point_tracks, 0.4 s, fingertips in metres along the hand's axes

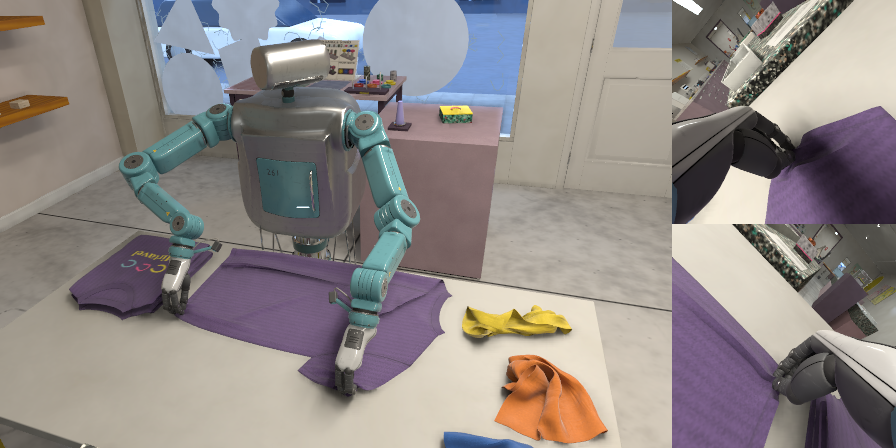R -414 226 1295, 3 89 46, -33 44 -83, 0, tips 16 44 122, 21 56 125, 4 53 124. L 28 347 1037, 3 89 46, 33 -44 84, 0, tips 18 -48 121, 23 -57 125, 4 -47 121. Base. Camera 1618, -4 -88 -48
0: (172.2, 269.6, 1.240)
1: (182.8, 305.2, 1.303)
2: (178.3, 309.5, 1.287)
3 thumb: (0.016, 0.044, 0.122)
4 index: (0.021, 0.056, 0.125)
5 middle: (0.004, 0.053, 0.124)
10: (347.2, 341.4, 0.982)
11: (349.4, 381.4, 1.046)
12: (346.6, 388.1, 1.029)
13 thumb: (0.018, -0.048, 0.121)
14 index: (0.023, -0.057, 0.125)
15 middle: (0.004, -0.047, 0.121)
base: (0.000, 0.000, 0.000)

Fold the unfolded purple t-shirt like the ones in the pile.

0: (172.4, 268.7, 1.239)
1: (183.0, 304.1, 1.303)
2: (178.6, 308.6, 1.286)
3 thumb: (0.020, 0.070, 0.108)
4 index: (0.020, 0.034, 0.115)
5 middle: (0.005, 0.045, 0.120)
10: (346.9, 337.9, 0.979)
11: (349.3, 377.9, 1.043)
12: (346.5, 384.7, 1.026)
13 thumb: (0.019, -0.071, 0.109)
14 index: (0.019, -0.033, 0.114)
15 middle: (0.004, -0.045, 0.120)
